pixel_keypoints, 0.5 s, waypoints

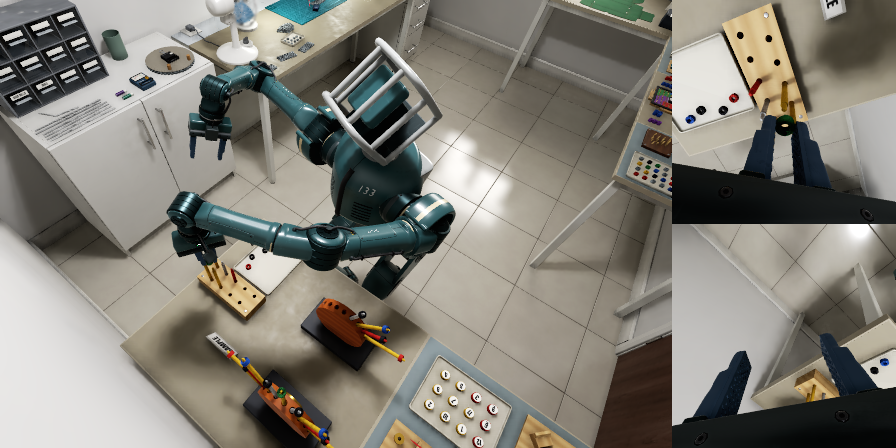R -388 -209 1099, -33 71 63, 88 -1 47, 67. L -329 90 947, -6 58 81, -93 26 -25, 17. Base. Camera 1036, 7 -58 -81

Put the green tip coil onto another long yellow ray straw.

R375342500355393500385397500 L366529544371566541382562538 B500500500
